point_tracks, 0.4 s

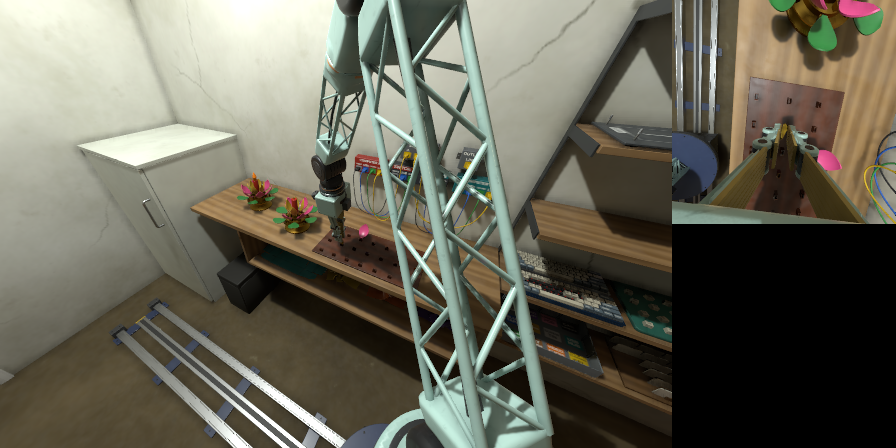R 16 48 947, 11 70 70, 48 -66 58, 13. Base. Head -20 37. Camera 682, 0 -80 -60
0: (335.5, 213.6, 0.862)
1: (336.9, 237.0, 0.937)
2: (340.5, 231.6, 0.956)
base: (0.000, 0.000, 0.000)
head: (-0.344, 0.640)

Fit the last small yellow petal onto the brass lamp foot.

0: (335.6, 213.6, 0.862)
1: (337.6, 236.0, 0.941)
2: (339.9, 232.7, 0.953)
